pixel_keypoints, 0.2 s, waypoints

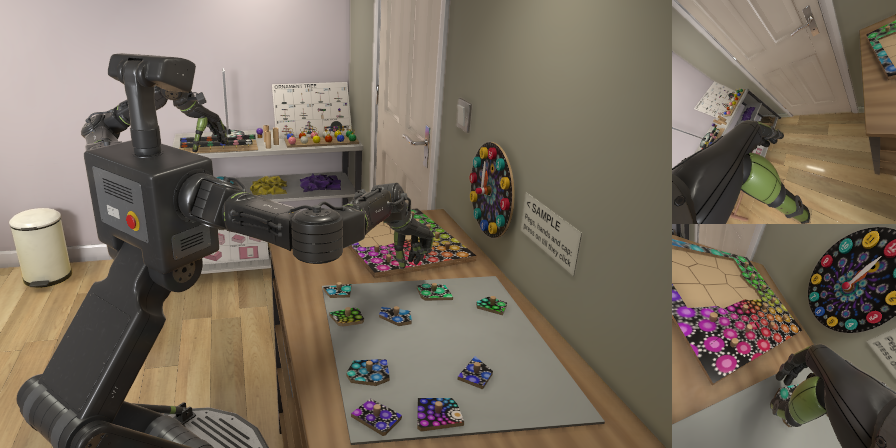R 180 91 1466, 0 92 39, 73 -26 63, 25, tips 15 26 124, 24 66 125, 6 67 125, -10 40 66, -21 39 60. L -394 -249 1854, 0 92 40, -64 30 -71, 96, tips 15 12 123, 21 -106 124, 4 -106 125, -13 -107 122, -28 -104 102. Base. Camera 748, 0 -92 -40

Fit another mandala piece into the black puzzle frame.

R552507443547584439554570451i499501500m500500500r500500498l500500500 L371324500360386500389375500 B500501500
